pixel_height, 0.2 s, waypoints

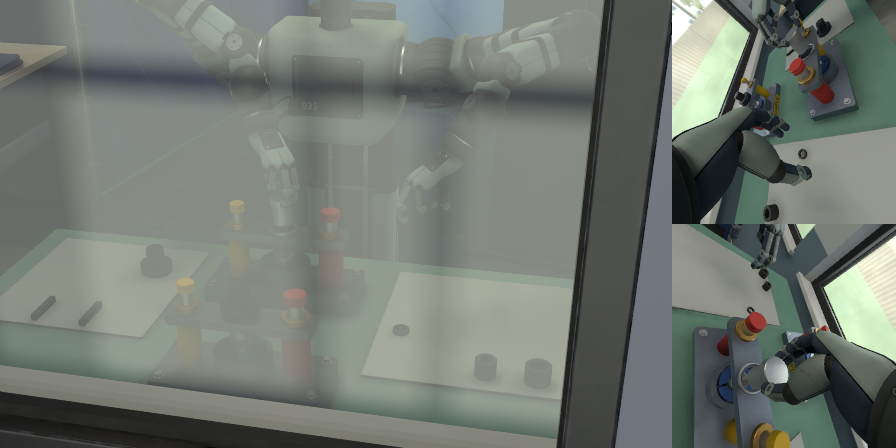R -100 658 1557, 0 100 1, 45 1 -89, 35, tips 13 15 104, 20 62 105, 5 63 105, -8 36 47. L 145 672 1499, 0 100 0, 92 0 39, 56, tips 12 -5 105, 20 -73 105, 5 -73 105, -9 -34 55. Base. Camera 844, 0 42 91, 100 1 0

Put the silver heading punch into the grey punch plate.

R282195186499500501485t501519496i499491498m500491497r500499501 L424215172500500500501t500501500i500500500m500500500r500500500 B500500500
